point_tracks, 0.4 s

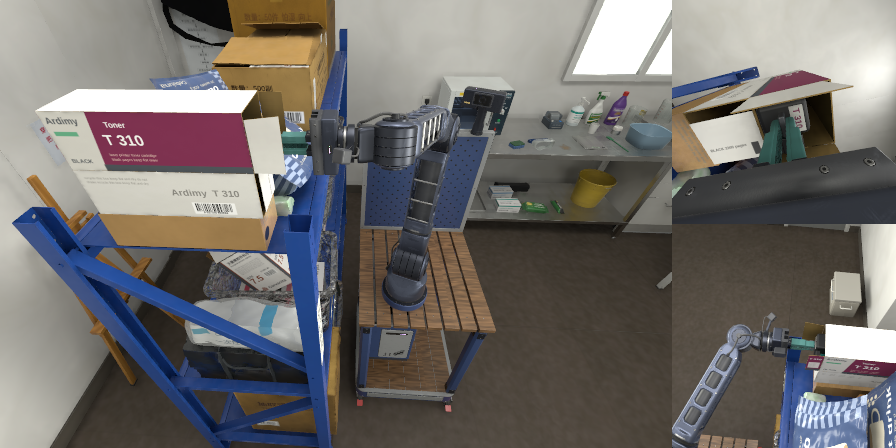R -116 -152 605, -100 -2 6, -3 -75 -66, 8. Camera 2040, -2 -75 -66
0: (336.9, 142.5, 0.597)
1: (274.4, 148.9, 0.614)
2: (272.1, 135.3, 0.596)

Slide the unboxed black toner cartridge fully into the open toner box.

0: (312.1, 144.0, 0.602)
1: (250.3, 147.6, 0.616)
2: (248.2, 138.0, 0.603)
